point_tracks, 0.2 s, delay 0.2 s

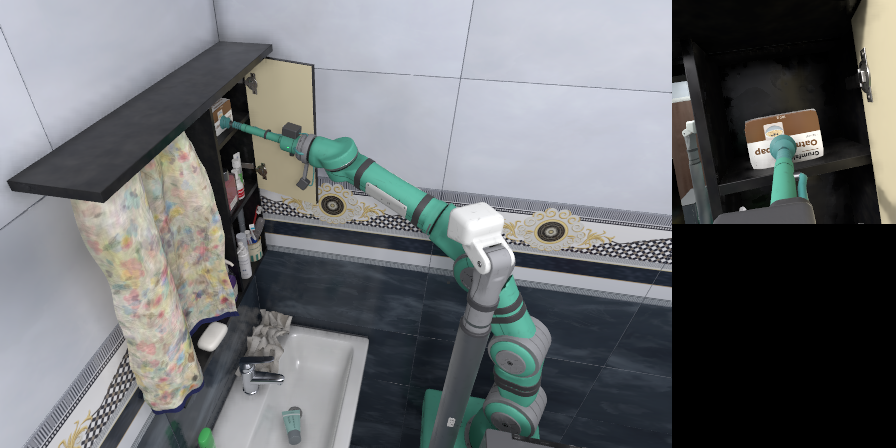R -272 -247 1071, -93 -33 18, 35 -56 75, 0. Camera 1295, 0 -80 -60
0: (266.4, 134.4, 1.049)
1: (219.0, 121.2, 1.063)
2: (223.5, 117.9, 1.078)

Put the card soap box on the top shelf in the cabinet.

0: (264.6, 135.2, 1.051)
1: (212.7, 125.8, 1.051)
2: (226.3, 115.8, 1.096)
